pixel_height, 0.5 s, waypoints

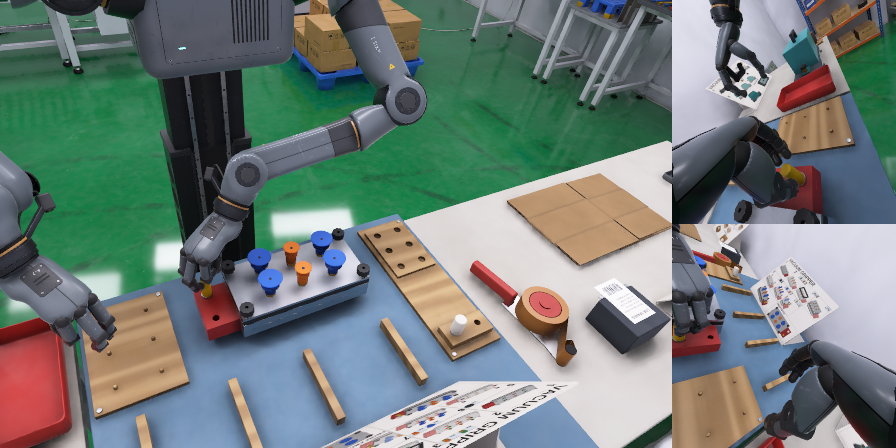R -329 628 405, 0 100 1, 88 0 -47, 57, tips 17 10 123, 27 83 125, 6 83 125, -13 41 66. L -192 703 584, -3 100 -6, 55 7 84, 28, tips 16 -24 123, 26 -69 125, 6 -69 124, -13 -40 67. Base. Camera 821, 6 68 73, 100 -9 0

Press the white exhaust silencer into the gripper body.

R083326193500500500501t500499500i500500500r500500500 L242261168501494499508t501503500i500497500m500497500r500500500 B500500500
